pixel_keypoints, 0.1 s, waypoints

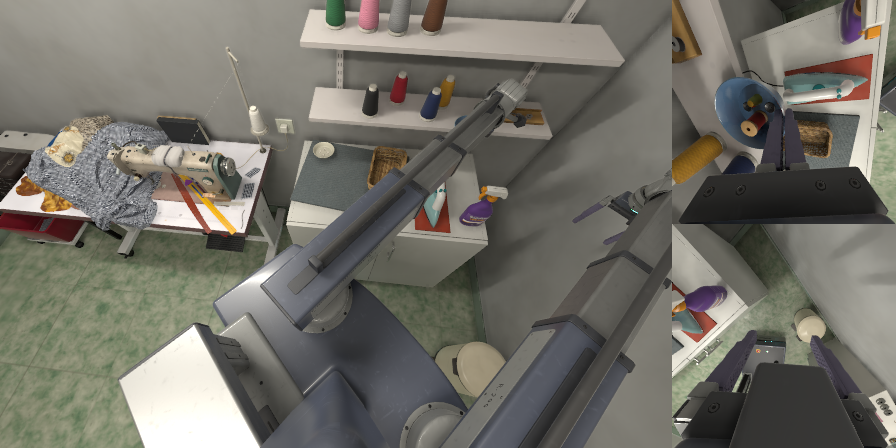R 748 17 760, 0 47 88, 64 68 -36, 80. L 463 -292 908, 7 16 98, -21 97 -14, 2. Camera 1004, 0 -47 -88

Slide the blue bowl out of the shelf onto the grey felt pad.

R796475499738490500772525500 L637351489621381492622376490
